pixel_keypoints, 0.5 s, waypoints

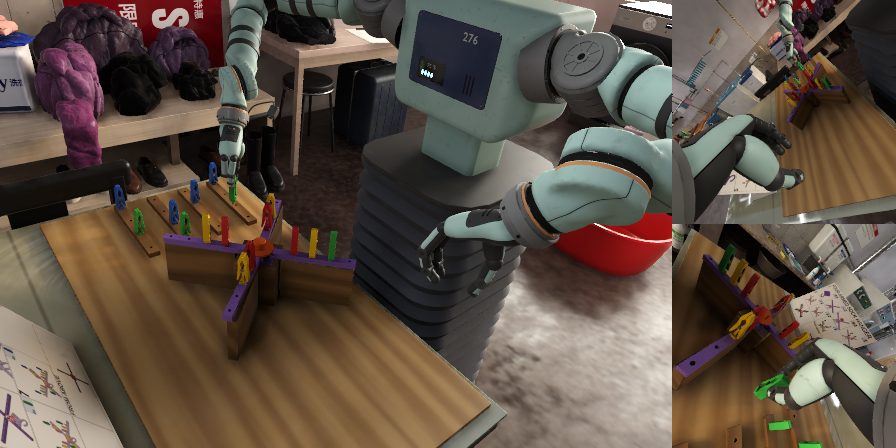R -217 -91 1057, -10 83 55, -9 54 -84, 6, tips 13 26 104, 13 52 105, 6 38 53. L 139 64 581, -9 82 56, 85 36 -39, 31, tips 12 -18 104, 18 -61 105, 4 -62 105. Base. Camera 703, 9 -83 -55

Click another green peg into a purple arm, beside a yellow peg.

R412352484410430482414436489t500507498i501492498m500500500 L645449499639595500598568500t500500500i500501500m500500500 B500500500
